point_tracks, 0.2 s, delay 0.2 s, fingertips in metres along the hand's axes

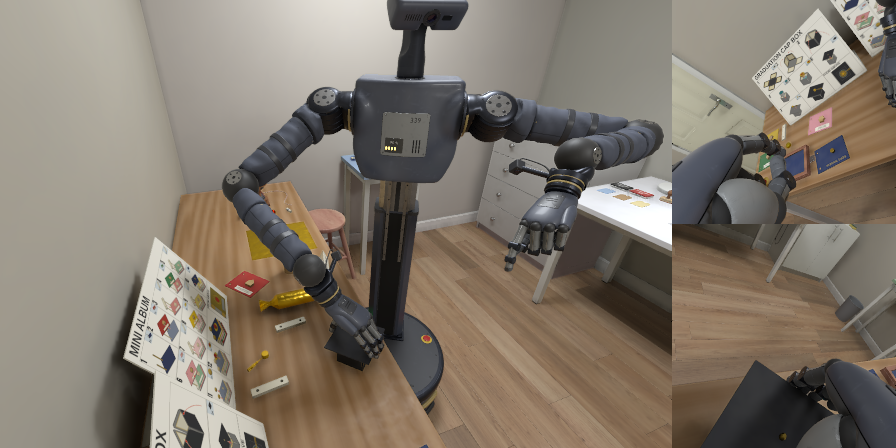R 50 281 814, 5 84 53, 90 19 -38, 96, tips 15 -18 120, 20 110 123, 4 107 125, -13 108 121, -28 101 104. L 377 72 639, 0 96 27, 77 -17 61, 0, tips 33 -78 95, 29 -110 121, 5 -40 64, -9 -38 59, -21 -38 54. Base. Camera 711, 0 -87 -49
0: (354.5, 301.8, 0.750)
1: (334.1, 329.1, 0.836)
2: (377.7, 344.3, 0.792)
3 thumb: (0.015, -0.018, 0.120)
4 index: (0.020, 0.110, 0.123)
5 middle: (0.004, 0.107, 0.125)
6 ring: (-0.013, 0.108, 0.121)
7 little: (-0.028, 0.101, 0.104)
10: (539.9, 199.2, 0.607)
11: (531.6, 258.8, 0.645)
12: (527.3, 261.2, 0.633)
13 thumb: (0.033, -0.078, 0.095)
14 index: (0.029, -0.110, 0.121)
15 middle: (0.005, -0.040, 0.064)
16 ring: (-0.009, -0.038, 0.059)
17 little: (-0.021, -0.038, 0.054)
base: (0.000, 0.000, 0.000)

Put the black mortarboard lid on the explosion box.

0: (354.7, 302.2, 0.751)
1: (334.3, 329.5, 0.837)
2: (377.8, 344.7, 0.792)
3 thumb: (0.014, -0.014, 0.121)
4 index: (0.021, 0.106, 0.125)
5 middle: (0.004, 0.104, 0.126)
6 ring: (-0.013, 0.107, 0.121)
7 little: (-0.027, 0.101, 0.104)
10: (540.1, 199.2, 0.607)
11: (531.7, 258.8, 0.645)
12: (527.5, 261.2, 0.633)
14 index: (0.028, -0.110, 0.121)
16 ring: (-0.009, -0.037, 0.059)
17 little: (-0.022, -0.038, 0.054)
